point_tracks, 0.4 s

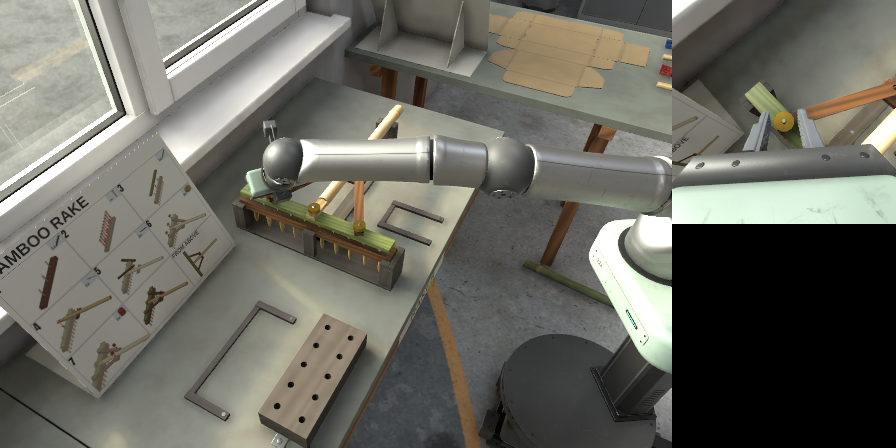R -136 -72 1105, -22 16 96, 93 -27 26, 35. Camera 878, 0 -69 -72
0: (277.5, 174.8, 0.990)
1: (258.1, 192.1, 1.098)
2: (283.1, 185.4, 1.112)

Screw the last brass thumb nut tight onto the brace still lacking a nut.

0: (284.7, 172.4, 0.994)
1: (259.1, 193.8, 1.094)
2: (281.9, 183.9, 1.115)
